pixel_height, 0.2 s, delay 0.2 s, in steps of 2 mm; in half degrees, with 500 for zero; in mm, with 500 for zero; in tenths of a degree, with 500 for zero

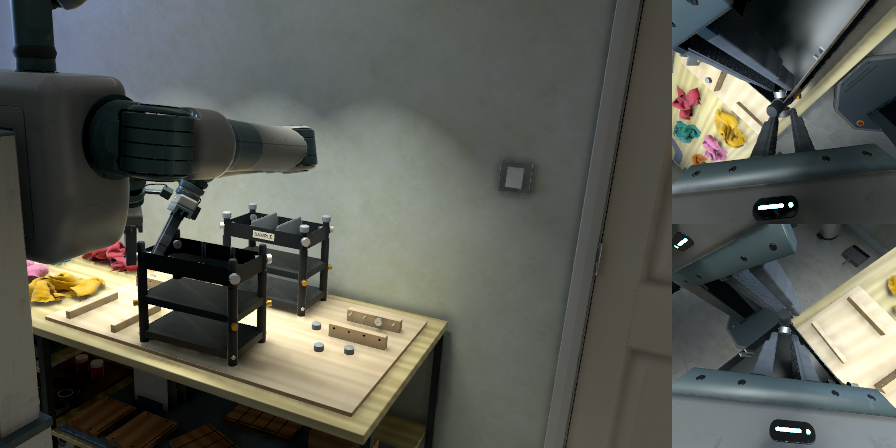R -436 485 1421, -39 85 -34, -37 19 91, 24. L -493 484 1395, -13 94 31, 36 34 -87, 22. Base. Camera 1511, 1 26 97, 100 -5 0

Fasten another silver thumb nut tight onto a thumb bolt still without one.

R155254514553500523499 L131256514500500499478 B500500500
